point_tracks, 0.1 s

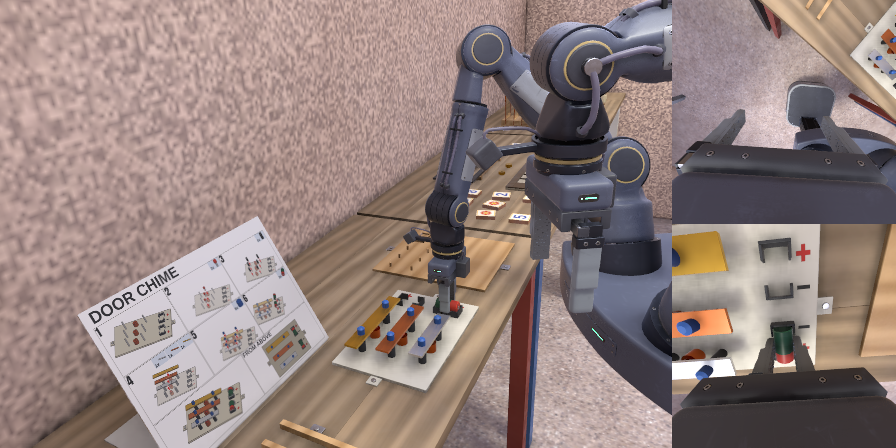R 246 174 1178, 8 92 38, 51 -37 78, 25. L 244 53 586, 9 92 38, 1 -38 92, 110. Base. Camera 651, -9 -92 -38
0: (446.3, 252.9, 1.133)
1: (443.1, 306.9, 1.161)
2: (450.2, 297.1, 1.196)
10: (565.5, 166.0, 0.541)
11: (537.6, 246.2, 0.647)
12: (582.1, 301.7, 0.526)
base: (0.000, 0.000, 0.000)

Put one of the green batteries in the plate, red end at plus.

0: (446.5, 256.7, 1.136)
1: (445.2, 307.7, 1.174)
2: (448.4, 303.3, 1.189)
10: (564.9, 166.3, 0.541)
11: (537.3, 246.5, 0.647)
12: (581.7, 302.0, 0.526)
